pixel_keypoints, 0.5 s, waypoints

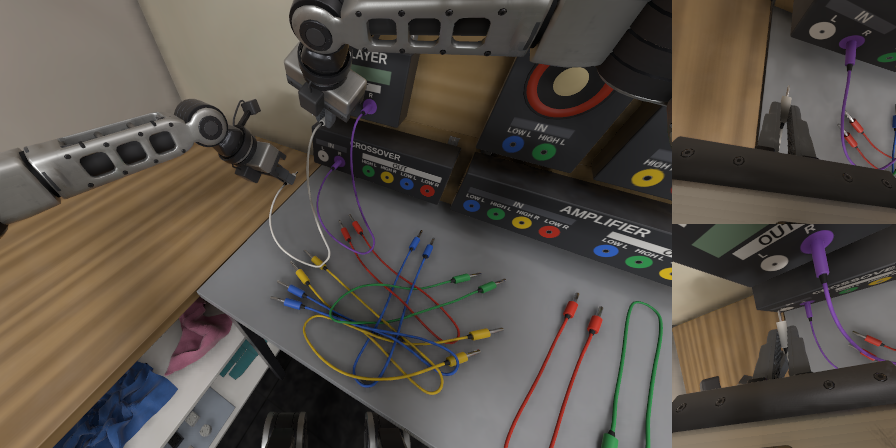R -19 -195 475, -4 13 99, 82 58 -4, 10. L -110 -103 580, 48 26 84, 80 27 -54, 10. Base. Head 0 49. Camera 1243, 0 -66 -75

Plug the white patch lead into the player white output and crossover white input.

R499260502493328501501336502 L439366486473418501465415489
